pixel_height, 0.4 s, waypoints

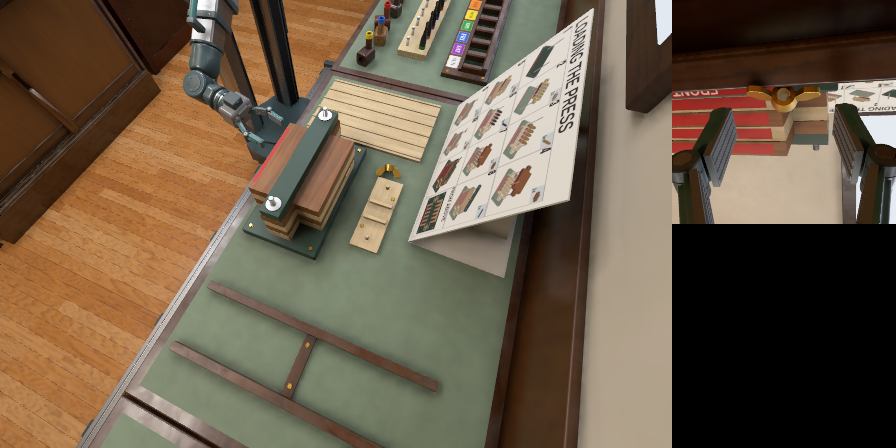R -190 564 550, 82 14 -56, 57 -9 81, 66. Base. Camera 580, -4 89 45, 100 4 0

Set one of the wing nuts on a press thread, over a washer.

R279137011510496510500 B500500500
